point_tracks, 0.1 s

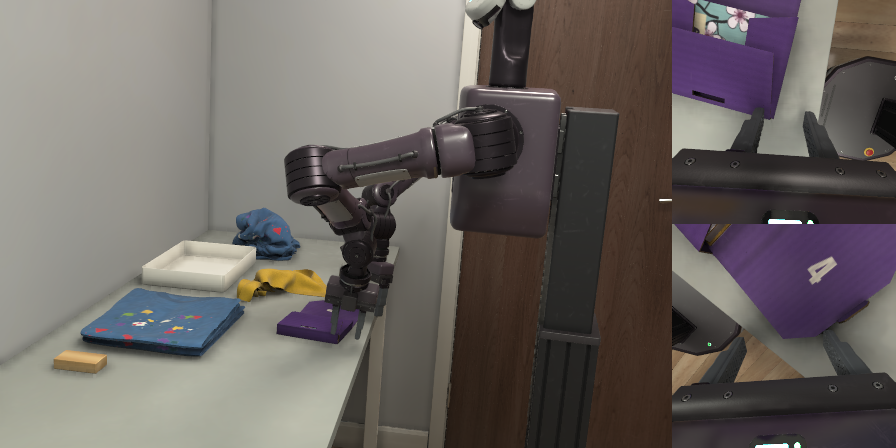R 76 206 1953, -15 98 15, -61 -21 76, 87. L 23 239 1742, -13 90 42, 97 19 -11, 44. Base. Camera 636, 5 -98 -21
0: (372.6, 258.5, 1.935)
1: (379.1, 311.1, 1.912)
2: (351.7, 298.6, 1.994)
10: (352.7, 283.2, 1.692)
11: (359.0, 332.4, 1.739)
12: (331.2, 326.4, 1.746)
base: (0.000, 0.000, 0.000)

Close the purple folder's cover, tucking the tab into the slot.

0: (373.0, 258.2, 1.934)
1: (378.8, 310.8, 1.908)
2: (351.2, 298.9, 1.989)
10: (351.6, 286.8, 1.692)
11: (358.9, 336.1, 1.737)
12: (331.1, 330.7, 1.744)
